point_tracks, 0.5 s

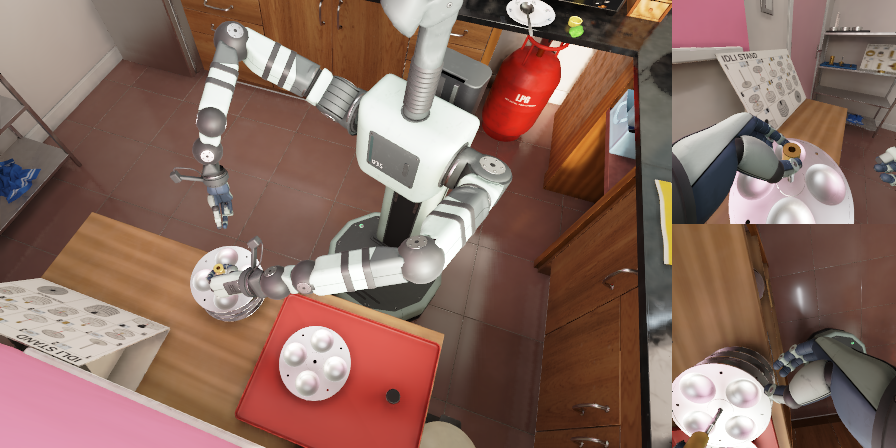R -304 1 1033, 13 99 -1, -8 2 100, 20, tips 12 23 104, 20 55 105, 5 55 106, -8 33 55. L -279 110 939, -40 -25 88, 86 -45 26, 8, tips 12 -26 104, 12 -55 105, 6 -38 53, -8 -36 47. Base. Camera 1049, 0 -49 -87
0: (213.8, 178.5, 1.034)
1: (217.9, 223.4, 1.013)
2: (221.2, 223.7, 1.053)
3: (0.012, 0.023, 0.104)
4: (0.020, 0.055, 0.105)
5: (0.005, 0.055, 0.106)
6: (-0.008, 0.033, 0.055)
10: (226.4, 288.9, 0.833)
11: (224.3, 265.9, 0.942)
12: (213.2, 271.6, 0.935)
13: (0.012, -0.026, 0.104)
14: (0.012, -0.055, 0.105)
15: (0.006, -0.038, 0.053)
16: (-0.008, -0.036, 0.047)
base: (0.000, 0.000, 0.000)

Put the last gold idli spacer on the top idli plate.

0: (213.8, 178.4, 1.034)
1: (217.9, 223.4, 1.013)
2: (221.2, 223.6, 1.053)
3: (0.013, 0.022, 0.104)
6: (-0.008, 0.034, 0.055)
10: (229.5, 289.8, 0.838)
11: (225.7, 267.5, 0.946)
12: (218.0, 271.5, 0.941)
13: (0.013, -0.039, 0.100)
14: (0.015, -0.043, 0.101)
